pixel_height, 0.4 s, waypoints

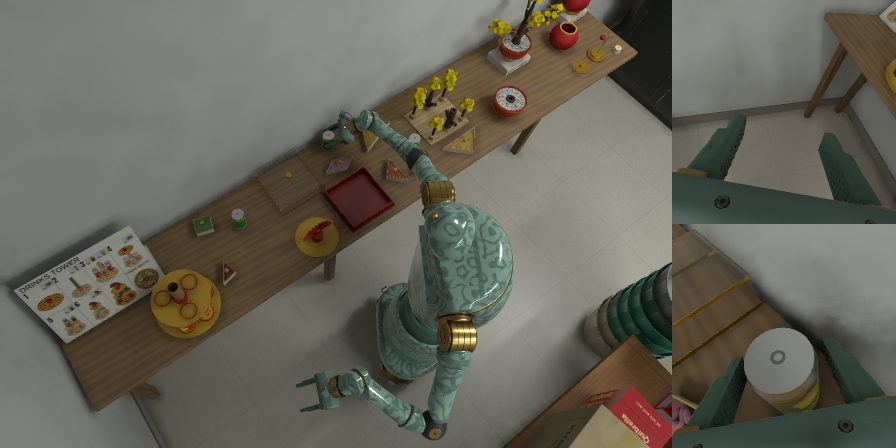R 30 1875 1281, -82 57 -7, -9 0 100, 70. L -46 1750 183, -82 54 -18, -21 0 98, 68. Base. Camera 1942, 3 91 42, 100 -4 0

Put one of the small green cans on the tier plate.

R326137068499499500478 L301396192500499500500 B500500500
